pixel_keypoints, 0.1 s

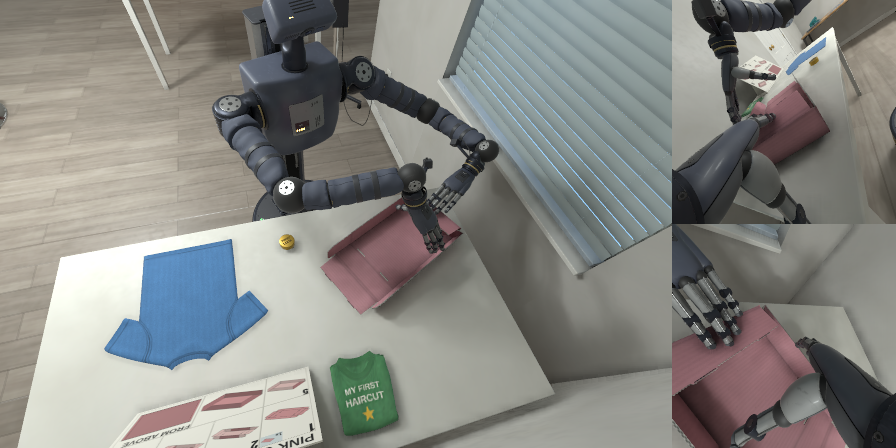R 238 13 943, -23 41 88, 82 57 -5, 96, tips 46 -26 114, 15 133 106, 4 151 105, -16 135 107, -39 120 89. L 365 -80 1082, -27 68 68, 68 -37 64, 96, tips 16 31 114, 25 -136 105, 4 -148 106, -17 -141 102, -37 -122 87. Base. Camera 1677, 5 -53 -85

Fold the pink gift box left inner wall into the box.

R606487494570500495603529493t499500500i500500500m500500500r499500500l499502497 L619426503608457503593474505t500500500i500501501m500507506r499497496l500500500 B500500500
